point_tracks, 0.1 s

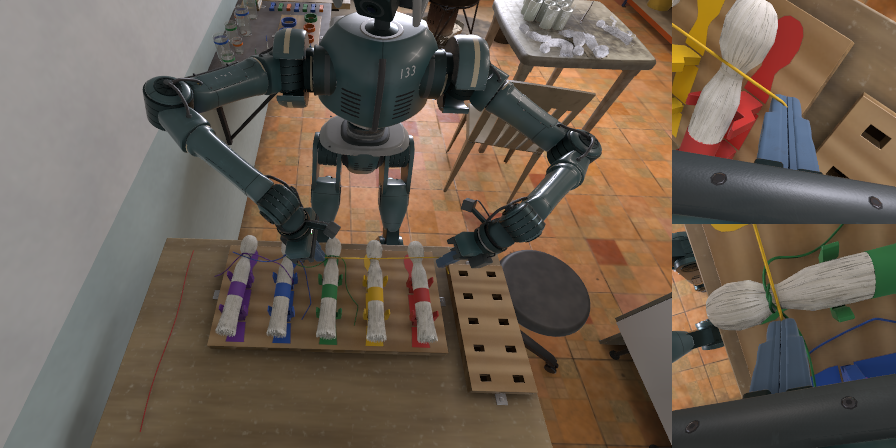R -39 74 783, 32 53 78, -8 84 -54, 0. L 255 91 792, -48 45 75, 85 5 52, 0. Base. Camera 771, 2 -56 -83
0: (297.3, 228.2, 0.689)
1: (318.8, 250.8, 0.789)
2: (317.9, 258.3, 0.778)
10: (483.0, 240.6, 0.702)
11: (444.6, 261.0, 0.797)
12: (438.9, 261.1, 0.786)
base: (0.000, 0.000, 0.000)

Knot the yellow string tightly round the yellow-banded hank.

0: (296.5, 228.1, 0.689)
1: (317.8, 250.9, 0.789)
2: (316.8, 258.4, 0.778)
10: (484.2, 240.5, 0.701)
11: (445.8, 261.1, 0.796)
12: (440.1, 261.2, 0.786)
